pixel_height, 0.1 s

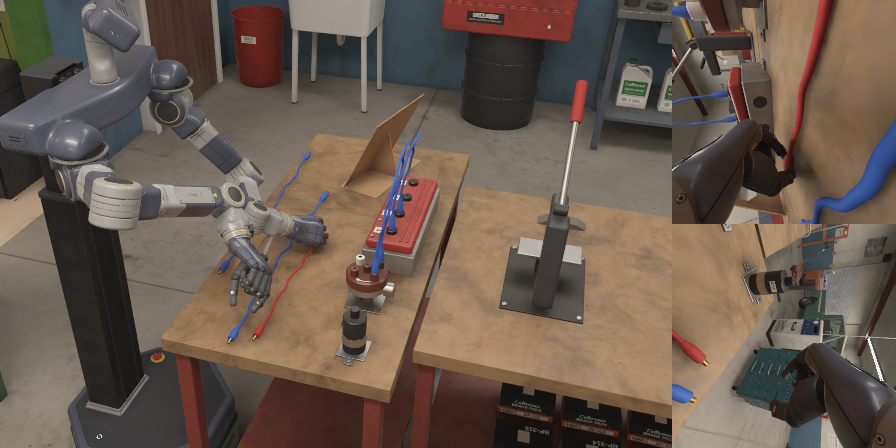R -189 996 1233, -28 71 -65, 92 0 -39, 21, tips 15 22 124, 15 71 125, 6 44 75, -10 40 66, -22 40 59. L -42 1124 1679, 25 60 76, -95 0 32, 4, tips 15 -33 124, 16 -59 125, 7 -44 70, -10 -40 62, -21 -40 56. Base. Camera 1137, 0 54 84, 100 -1 0

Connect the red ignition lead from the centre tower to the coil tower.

R244303141500500500501t500500500i500500500m500500500r500500500l500500500 L316235022500500500496t501485495i502515494m500500497r500500497l500501499 B500500500
